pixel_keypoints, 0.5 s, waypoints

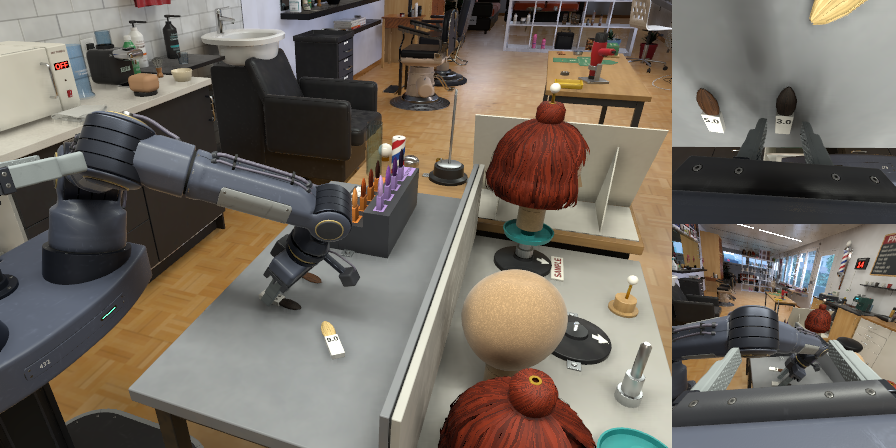R -323 -67 559, 62 -32 72, 77 6 -64, 110. L -107 122 900, -44 62 65, -52 41 -75, 42. Base. Camera 559, -2 -88 -48

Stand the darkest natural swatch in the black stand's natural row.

R112454500194412500240409500 L466546504437607521445599488 B500500500
